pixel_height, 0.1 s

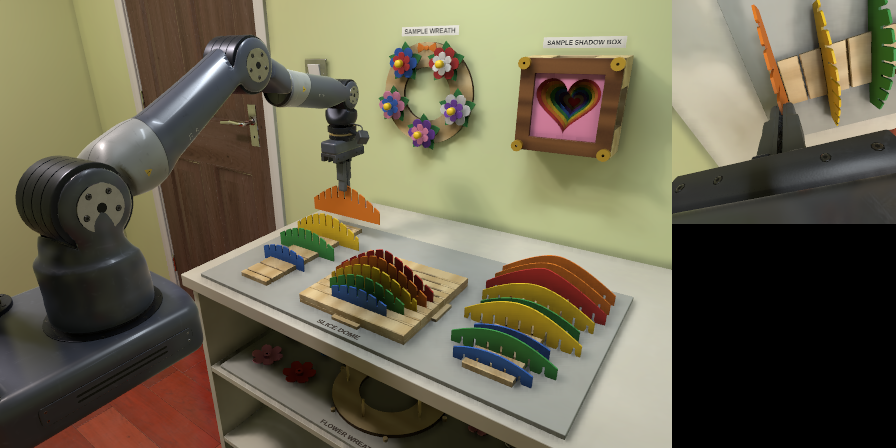R 3 383 1176, 0 100 0, -64 0 -77, 2. Base. Camera 518, -2 38 92, 100 5 0

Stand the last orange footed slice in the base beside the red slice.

R346174171500500500498
